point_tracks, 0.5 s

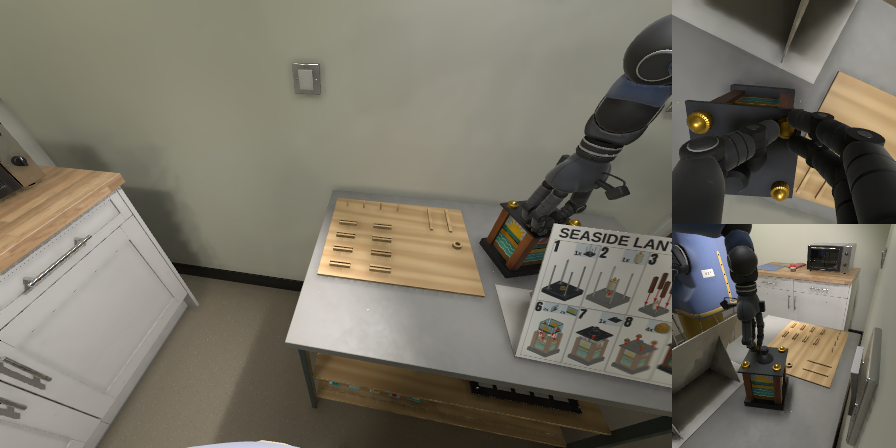R 491 -1 621, 0 73 68, -99 11 -12, 7, tips 0 -16 176, 15 13 176, -15 15 178. Base. Camera 610, -1 -74 -68
0: (573.8, 179.6, 0.539)
1: (547.6, 221.8, 0.623)
2: (537.3, 223.1, 0.619)
3: (0.000, -0.016, 0.176)
4: (0.015, 0.013, 0.176)
5: (-0.015, 0.015, 0.178)
base: (0.000, 0.000, 0.000)

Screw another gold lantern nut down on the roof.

0: (572.9, 180.6, 0.540)
1: (547.8, 225.8, 0.615)
2: (536.4, 221.2, 0.627)
3: (0.000, -0.013, 0.174)
4: (0.015, 0.013, 0.177)
5: (-0.015, 0.012, 0.177)
